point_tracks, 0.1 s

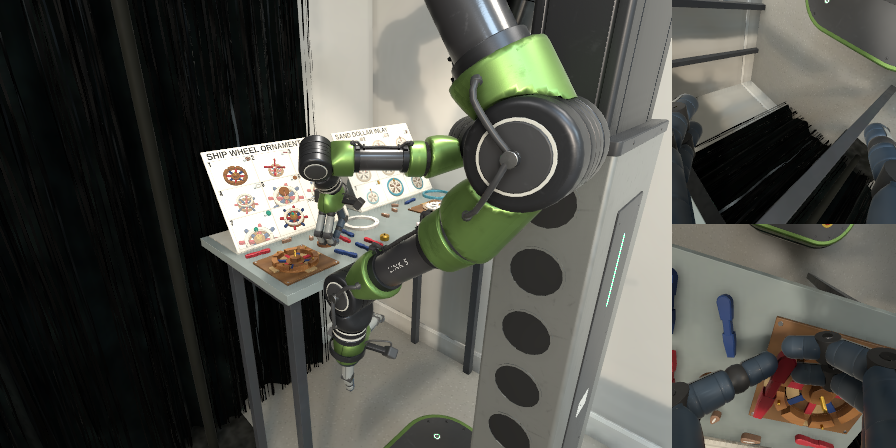R -6 46 923, 2 93 37, -45 34 -83, 6, tips 0 -13 129, 12 7 130, -12 12 131. L 56 262 772, 25 44 86, -39 86 -32, 126, tips 0 75 145, 12 -74 147, -12 -74 147. Base. Camera 1225, -4 -94 -35
0: (331.3, 195.4, 0.879)
1: (334.9, 239.6, 0.933)
2: (330.2, 243.5, 0.912)
3: (0.000, -0.013, 0.129)
4: (0.012, 0.007, 0.130)
5: (-0.012, 0.012, 0.131)
10: (349.7, 339.1, 0.668)
11: (348.9, 383.8, 0.748)
12: (374.5, 315.5, 0.795)
13: (0.000, 0.075, 0.145)
14: (0.012, -0.074, 0.147)
15: (-0.012, -0.074, 0.147)
base: (0.000, 0.000, 0.000)

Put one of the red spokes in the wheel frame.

0: (315.7, 208.7, 0.848)
1: (318.8, 254.1, 0.900)
2: (315.0, 257.9, 0.881)
3: (0.000, -0.011, 0.128)
5: (-0.012, 0.009, 0.130)
10: (349.8, 339.0, 0.668)
11: (349.0, 383.8, 0.748)
12: (374.6, 315.5, 0.795)
